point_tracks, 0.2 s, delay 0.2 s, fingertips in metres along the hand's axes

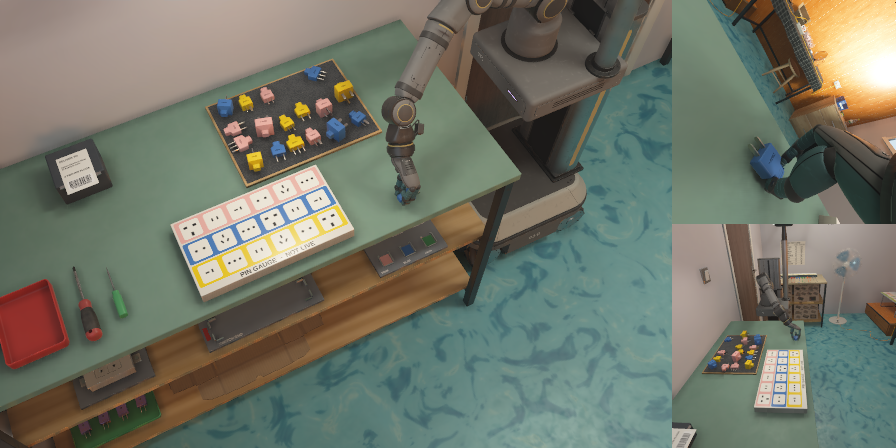R 158 -64 1674, -22 61 76, 44 76 -48, 9, tips 12 24 105, 13 53 106, 6 38 55. Base. Camera 1415, -3 -52 -85
0: (416.1, 162.9, 1.583)
1: (397.7, 191.9, 1.681)
2: (403.5, 200.9, 1.667)
3 thumb: (0.012, 0.024, 0.105)
4 index: (0.013, 0.053, 0.106)
5 middle: (0.006, 0.038, 0.055)
base: (0.000, 0.000, 0.000)

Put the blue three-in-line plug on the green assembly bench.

0: (416.5, 159.7, 1.573)
1: (396.6, 186.9, 1.675)
2: (405.1, 200.0, 1.655)
3 thumb: (0.013, 0.013, 0.105)
4 index: (0.013, 0.064, 0.106)
5 middle: (0.006, 0.038, 0.057)
